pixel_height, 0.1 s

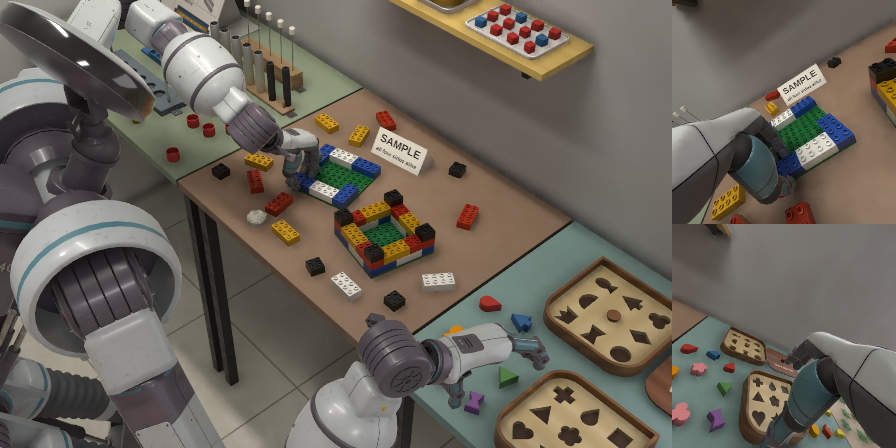R 244 1093 816, 35 93 14, 87 -38 33, 119, tips 21 -14 152, 30 130 154, 6 130 155. L -87 1251 1505, 3 100 6, -58 7 -81, 30, tips 21 -33 153, 29 -83 154, 5 -83 154. Base. Camera 1281, 0 68 73, 100 1 0

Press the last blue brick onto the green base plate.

R492376187t500500500i500500500m500500500 L302173041496499502502t500501500i500498500m500498500 B500500500
